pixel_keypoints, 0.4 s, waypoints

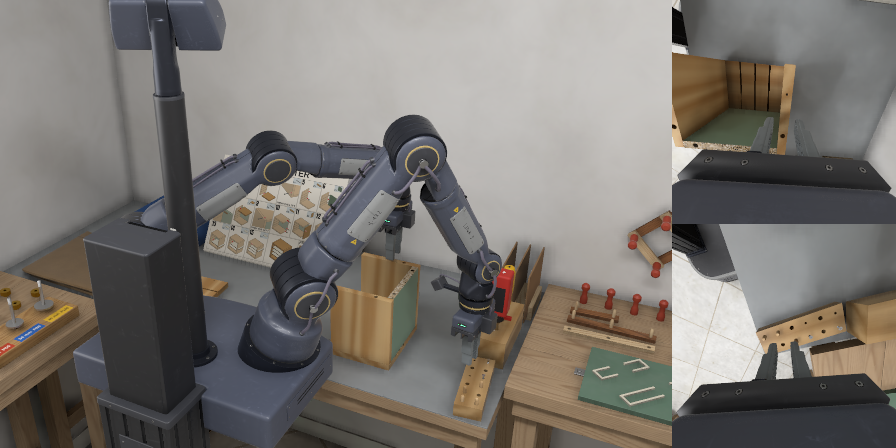R 282 277 1499, 0 90 43, 57 -36 74, 18. L 139 67 1727, -1 90 44, 43 -39 82, 30. Base. Camera 1019, 0 -90 -43

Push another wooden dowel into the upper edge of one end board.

R633662510626740509631724510 L558472500 B500500500
